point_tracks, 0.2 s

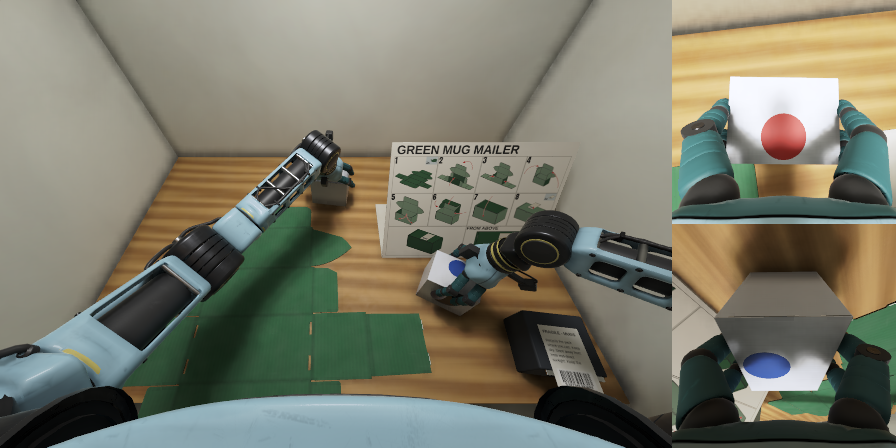R 267 125 561, -23 46 86, -47 72 -51, 78, tips 19 -47 131, 19 47 131, -19 47 131, -19 -47 131. L -16 -142 739, 8 5 100, 99 11 -8, 106, tips 19 61 132, 19 -62 132, -19 -70 128, -19 68 129. Base. Head 0 54. Camera 1385, 0 -58 -81
0: (493.1, 260.0, 0.458)
1: (456.8, 260.6, 0.586)
2: (447.1, 296.4, 0.535)
3: (0.019, -0.047, 0.131)
4: (0.019, 0.047, 0.131)
5: (-0.019, 0.047, 0.131)
6: (-0.019, -0.047, 0.131)
10: (324.7, 164.5, 0.620)
11: (350.4, 177.8, 0.734)
12: (308.9, 173.8, 0.744)
13: (0.019, 0.061, 0.132)
14: (0.019, -0.062, 0.132)
15: (-0.019, -0.070, 0.128)
16: (-0.019, 0.068, 0.129)
base: (0.000, 0.000, 0.000)
head: (-0.001, 0.948)

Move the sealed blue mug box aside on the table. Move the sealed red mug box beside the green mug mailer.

0: (497.0, 256.3, 0.447)
1: (458.5, 260.2, 0.571)
2: (450.3, 291.1, 0.528)
3: (0.019, -0.038, 0.131)
4: (0.019, 0.033, 0.131)
5: (-0.019, 0.033, 0.131)
6: (-0.019, -0.034, 0.131)
10: (324.5, 160.6, 0.609)
11: (348.1, 174.4, 0.723)
12: (311.0, 170.9, 0.733)
13: (0.019, 0.051, 0.134)
14: (0.019, -0.048, 0.135)
15: (-0.019, -0.063, 0.131)
16: (-0.019, 0.061, 0.132)
head: (0.002, 0.947)
